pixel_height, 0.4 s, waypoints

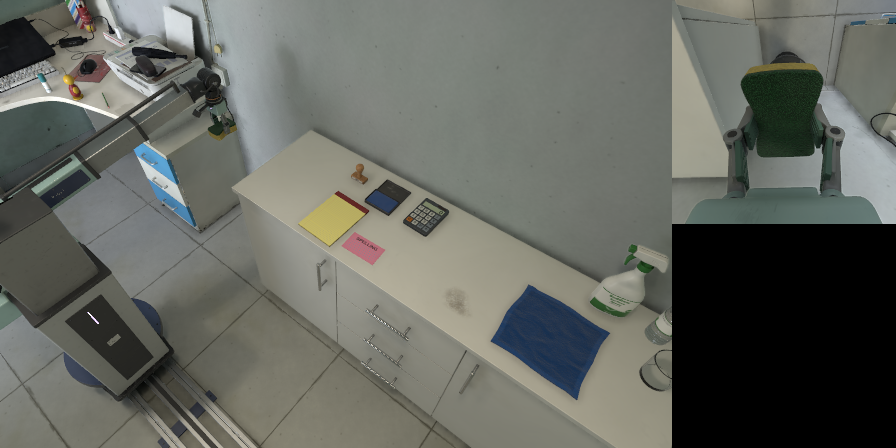R -499 1131 1483, 0 100 -1, -77 1 64, 55. Base. Camera 1648, -1 77 64, 100 1 0

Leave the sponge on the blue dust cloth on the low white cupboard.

R221126517500500500497 B497500500
